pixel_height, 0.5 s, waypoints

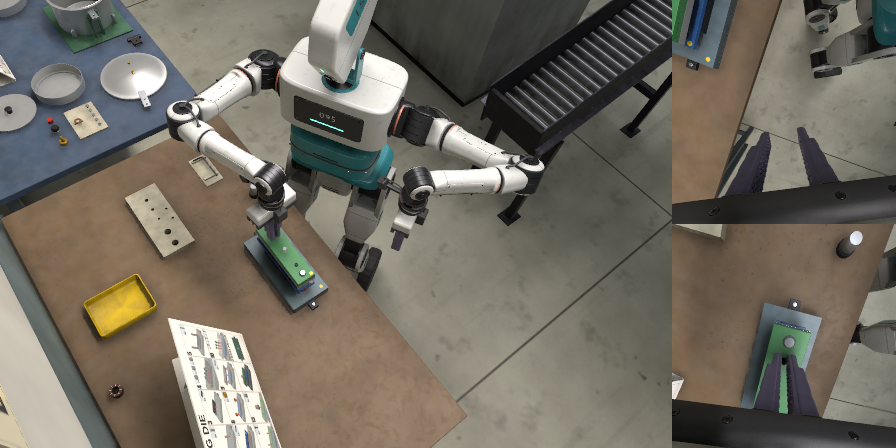R -81 1321 756, 0 100 0, 73 0 69, 9. L 262 1270 725, 0 100 0, 40 0 92, 40. Base. Camera 1453, 6 86 51, 100 -7 0

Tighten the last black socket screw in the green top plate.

R273233131500544500491 L398238182 B500500500
